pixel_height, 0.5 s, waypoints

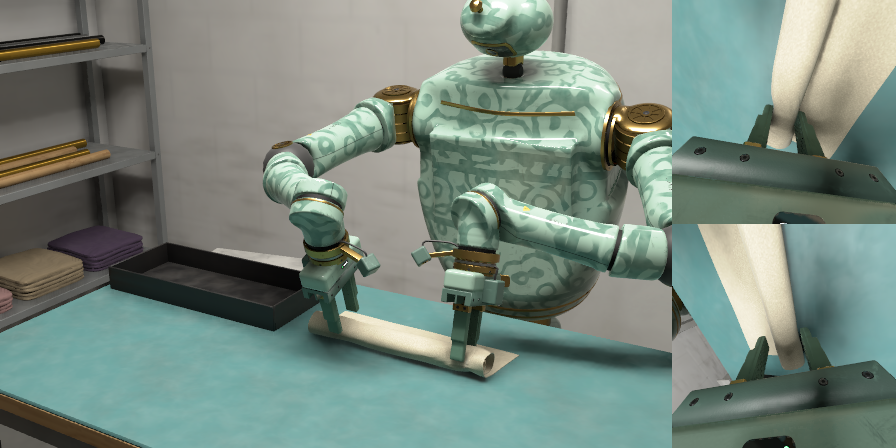R 3 557 1243, 17 95 27, -50 32 -81, 45. L 181 577 1146, -14 95 -29, 51 32 79, 31. Camera 604, 0 31 95, 100 2 0

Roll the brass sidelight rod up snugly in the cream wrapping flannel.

R345324024507501496500 L463349027480501513490
